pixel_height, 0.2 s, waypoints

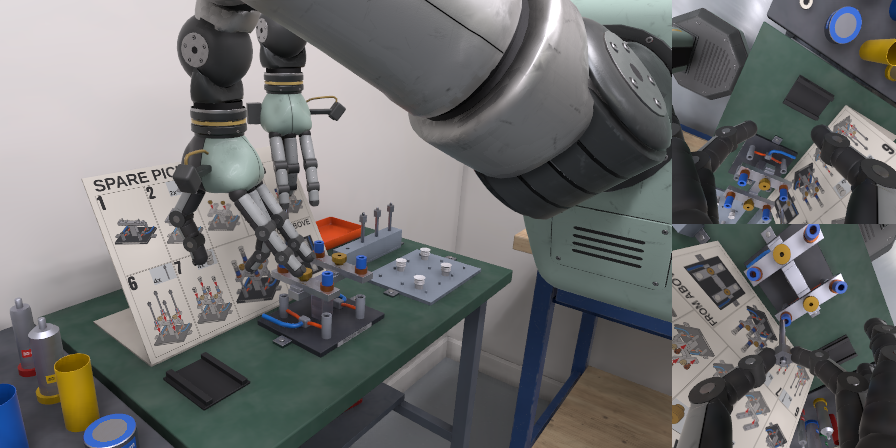R -77 216 805, 0 100 1, 34 1 -94, 10, tips 0 -16 144, 23 78 145, 0 12 146, -23 78 145. L -128 241 566, -1 100 0, -96 -1 26, 50, tips 0 35 145, 23 -99 133, 0 -33 147, -23 -96 135. Base. Camera 463, 1 33 94, 100 -2 0

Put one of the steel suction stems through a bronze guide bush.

R282188242499501501490t500510497i500501499m500487494r500500500 L226254223500500499501t500500500i500495495m500499500r500496496 B500500500
